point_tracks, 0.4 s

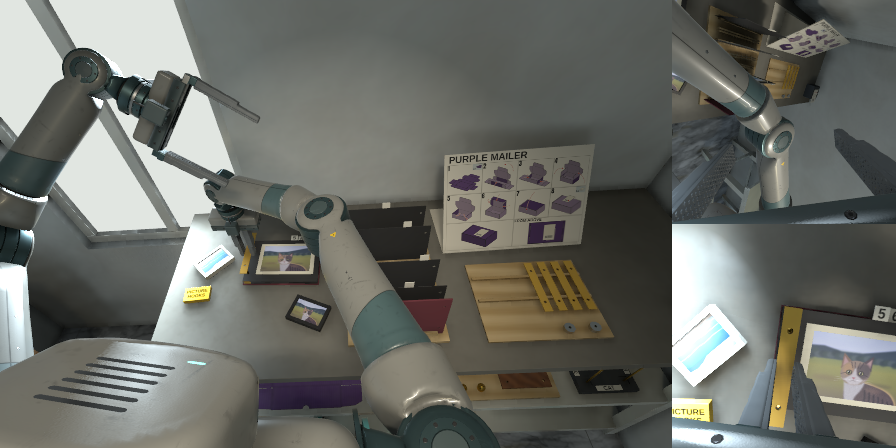R -267 81 1087, 6 67 74, 100 -1 -7, 20. L -186 -138 674, 86 44 26, 50 -82 -28, 126. Base. Camera 907, -6 -67 -74
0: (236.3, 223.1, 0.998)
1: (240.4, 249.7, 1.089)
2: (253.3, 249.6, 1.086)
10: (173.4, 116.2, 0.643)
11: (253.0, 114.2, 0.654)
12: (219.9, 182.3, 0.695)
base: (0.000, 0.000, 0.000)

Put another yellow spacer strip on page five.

0: (239.0, 229.8, 1.019)
1: (245.9, 255.3, 1.109)
2: (252.3, 255.2, 1.107)
10: (173.2, 116.1, 0.642)
11: (252.9, 114.1, 0.654)
12: (219.7, 182.3, 0.694)
